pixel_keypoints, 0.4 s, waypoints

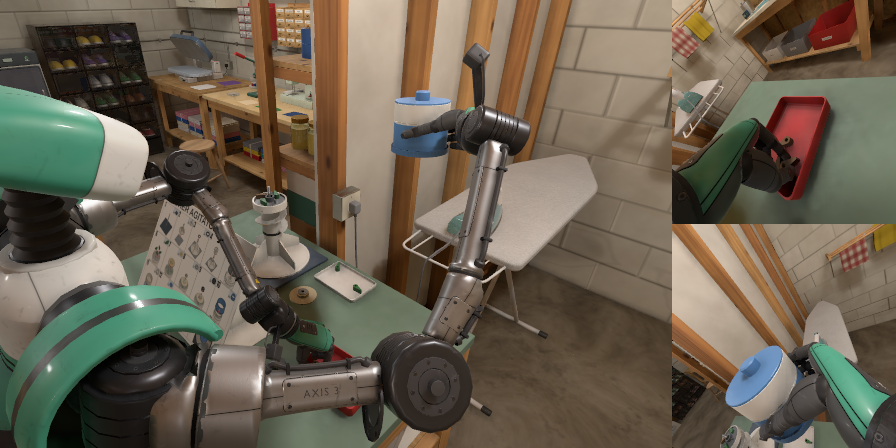R 172 -177 735, -60 -4 80, 76 -31 56, 91, tips 15 -11 123, 20 96 126, 3 95 126, -13 93 122, -28 94 107. L -42 322 873, 0 86 51, -98 9 -16, 2, tips 15 -34 124, 16 -57 127, 6 -44 65, -10 -42 58, -22 -42 52. Base. Camera 738, 0 -87 -50

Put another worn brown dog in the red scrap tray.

R649339500574364506607350495t500535504i500480501m500488499r500496500l500501500 L479657501473717500487715501t500506500i499492499m500500502r500501501l501501500
